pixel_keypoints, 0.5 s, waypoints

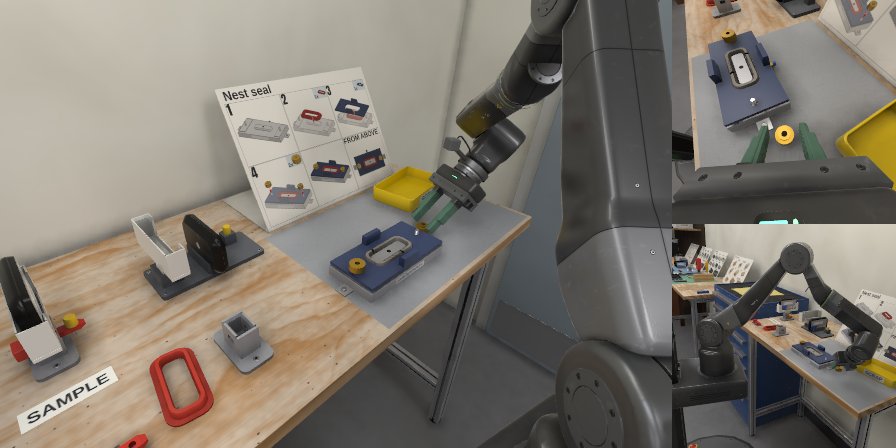R 189 -7 801, -66 74 13, -40 -49 77, 42. Base. Camera 440, 2 -85 -53

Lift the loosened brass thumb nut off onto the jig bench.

R626434505594508508579488502 B500500500
